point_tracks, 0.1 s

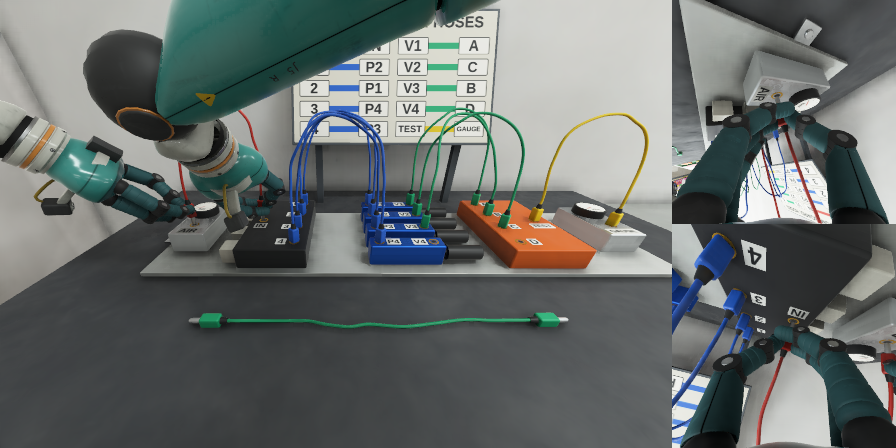R -126 -33 406, 6 30 95, -94 33 -4, 0, tips 0 -8 145, 12 -2 143, -12 14 147. L -261 -28 399, 48 37 79, -46 -66 59, 0, tips 0 9 144, 12 3 142, -12 -12 147. Base. Head 0 29. Camera 248, 0 -88 -48
0: (225.5, 167.0, 0.292)
1: (266.5, 201.9, 0.406)
2: (255.2, 205.7, 0.406)
3: (0.000, -0.008, 0.145)
4: (0.012, -0.002, 0.143)
5: (-0.012, 0.014, 0.147)
10: (84.7, 166.0, 0.304)
11: (178.6, 202.8, 0.405)
12: (179.4, 210.2, 0.393)
13: (0.000, 0.009, 0.144)
14: (0.012, 0.003, 0.142)
15: (-0.012, -0.012, 0.147)
base: (0.000, 0.000, 0.000)
head: (0.001, 0.500)

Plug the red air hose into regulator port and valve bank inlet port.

0: (226.6, 171.8, 0.295)
1: (266.9, 205.1, 0.409)
2: (255.8, 208.9, 0.408)
3: (0.000, 0.002, 0.140)
4: (0.012, -0.005, 0.141)
5: (-0.012, -0.004, 0.139)
10: (87.1, 170.7, 0.307)
11: (179.7, 206.0, 0.408)
12: (180.5, 213.5, 0.396)
13: (0.000, -0.001, 0.140)
14: (0.012, 0.006, 0.141)
15: (-0.012, 0.005, 0.139)
